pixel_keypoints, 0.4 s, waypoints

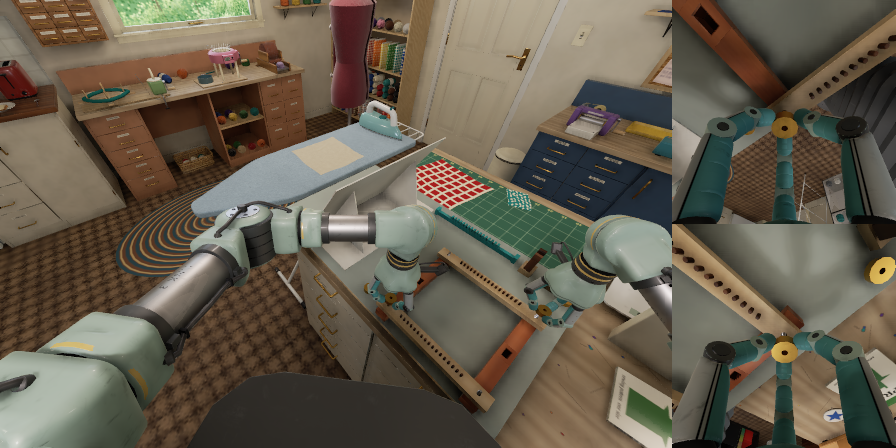R 475 197 595, 0 71 70, 79 43 -44, 22, tips 0 -18 147, 17 10 146, -16 9 147. L 130 175 620, 1 71 71, 49 61 -62, 23, tips 0 20 146, 17 -9 146, -17 -9 146. Base. Head 7 44. Camera 1542, 0 -71 -70

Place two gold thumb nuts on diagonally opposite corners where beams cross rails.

R737584509697622503710633513t500509496i489494495m511493494 L560566506556617513549603498t500492497i490508495m511504495 B500499501
